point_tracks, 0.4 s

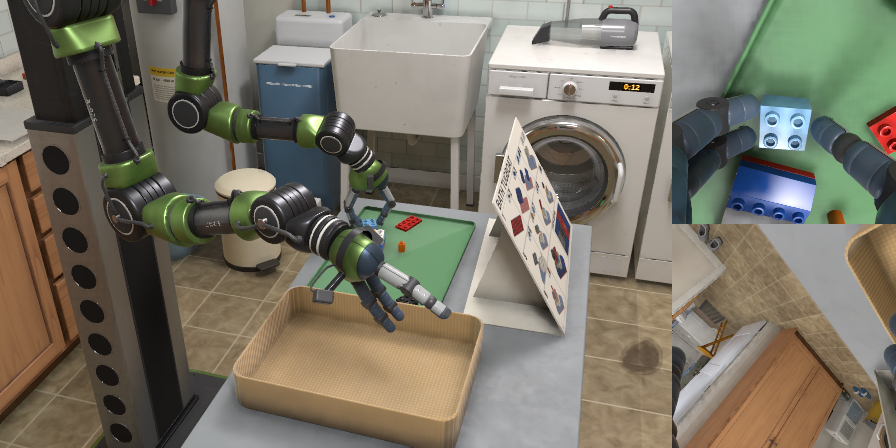R 109 125 1031, 71 69 13, -36 19 91, 126, tips 0 -75 146, 12 74 147, -12 74 147. L 78 -9 1741, 3 87 49, 100 -7 6, 33, tips 0 26 145, 12 -24 147, -12 -25 146. Base. Camera 1676, -3 -87 -49
0: (352.3, 253.7, 1.015)
1: (438.5, 308.3, 0.965)
2: (390.3, 317.1, 1.098)
3: (0.000, -0.075, 0.146)
4: (0.012, 0.074, 0.147)
5: (-0.012, 0.074, 0.147)
10: (367.4, 172.9, 1.682)
11: (379.3, 218.2, 1.742)
12: (356.8, 219.8, 1.739)
13: (0.000, 0.026, 0.145)
14: (0.012, -0.024, 0.147)
15: (-0.012, -0.025, 0.146)
base: (0.000, 0.000, 0.000)

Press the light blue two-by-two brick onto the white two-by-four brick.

0: (352.2, 253.5, 1.016)
1: (438.4, 308.1, 0.965)
2: (390.3, 317.0, 1.098)
10: (367.5, 173.7, 1.683)
11: (378.3, 219.0, 1.743)
12: (358.0, 220.4, 1.741)
13: (0.000, 0.023, 0.145)
14: (0.012, -0.020, 0.147)
15: (-0.012, -0.024, 0.147)
